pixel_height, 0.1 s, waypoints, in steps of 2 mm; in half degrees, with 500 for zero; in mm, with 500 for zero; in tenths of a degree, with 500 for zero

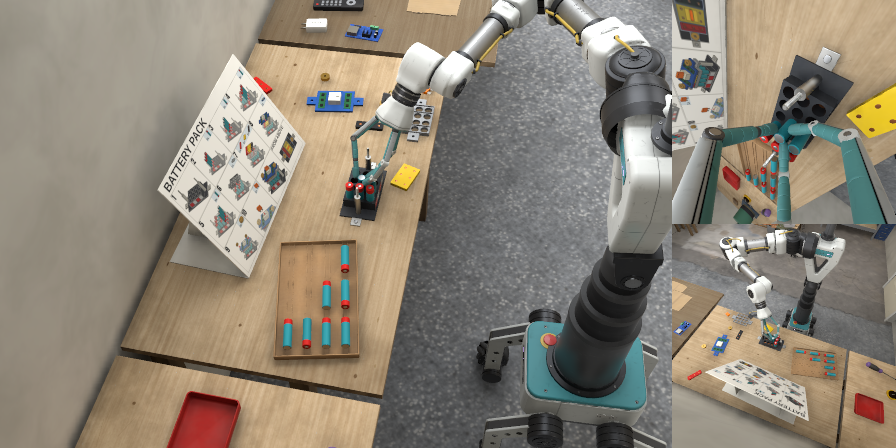R -13 1310 1150, -46 80 -38, 86 30 -40, 19, tips 0 -17 199, 12 7 198, -15 9 199. Base. Camera 2176, -5 79 61, 100 6 0

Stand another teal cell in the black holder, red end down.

R364171443500500500499t500500500i500500500m499500500 B500500500
